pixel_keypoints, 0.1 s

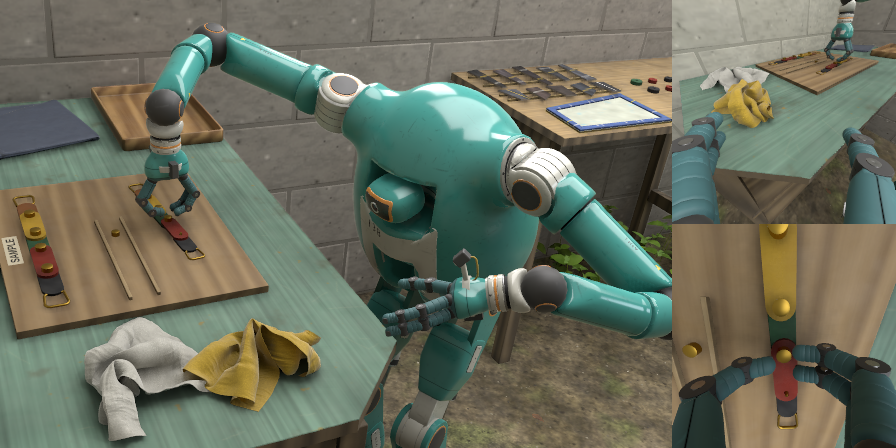R -348 -20 1671, -7 88 47, 84 -21 51, 16, tips 0 -17 129, 12 16 131, -12 16 131. L 107 132 1345, -95 13 29, 22 -37 90, 126, tips 0 75 145, 12 -74 147, -12 -74 147. Base. Camera 850, 9 -88 -48

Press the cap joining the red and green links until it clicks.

R333403500332483505344478501t500506500i500495500m500495500 L634606500 B500500500
